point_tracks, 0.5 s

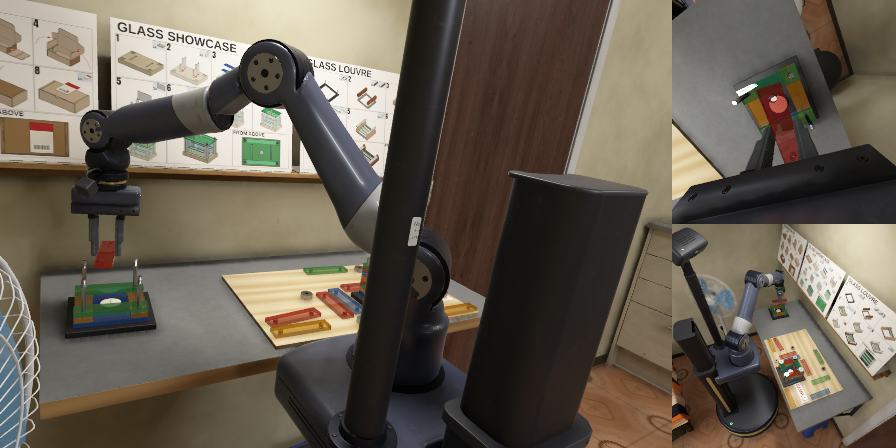R -436 47 866, -14 96 26, -93 -4 -37, 29. Base. Camera 463, 14 -96 -26
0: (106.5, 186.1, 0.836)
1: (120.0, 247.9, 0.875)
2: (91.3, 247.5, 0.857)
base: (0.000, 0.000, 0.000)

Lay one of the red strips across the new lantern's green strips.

0: (82.7, 193.8, 0.810)
1: (94.5, 256.6, 0.850)
2: (70.3, 257.3, 0.831)
